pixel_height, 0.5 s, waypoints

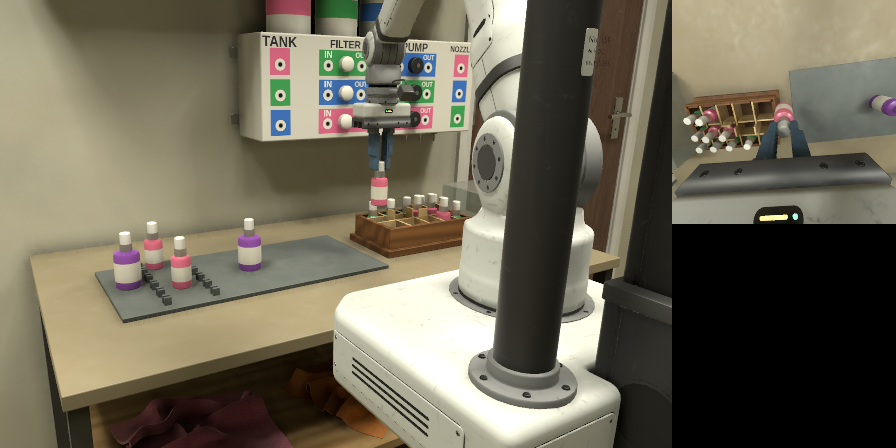R 92 184 1140, 0 100 -1, -86 0 -50, 17. Base. Camera 382, 0 26 96, 100 -2 0

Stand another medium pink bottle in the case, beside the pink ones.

R430154205500500500483 B500500500
